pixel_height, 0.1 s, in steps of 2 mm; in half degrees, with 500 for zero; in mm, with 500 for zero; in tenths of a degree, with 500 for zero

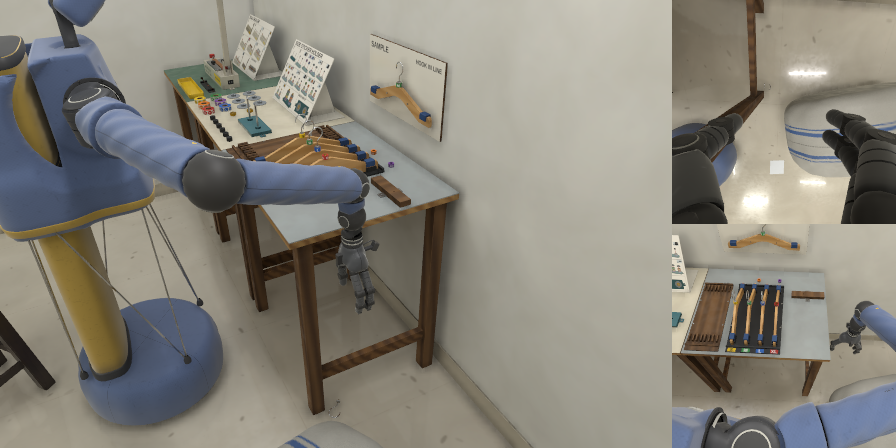R 14 985 1157, -1 100 0, 43 0 -90, 110, tips 0 -67 177, 15 65 178, -15 66 178. Base. Camera 1651, -2 54 84, 100 4 0

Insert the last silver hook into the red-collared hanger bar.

R352297322500500500501t500501500i500500500m500500500 B500500500
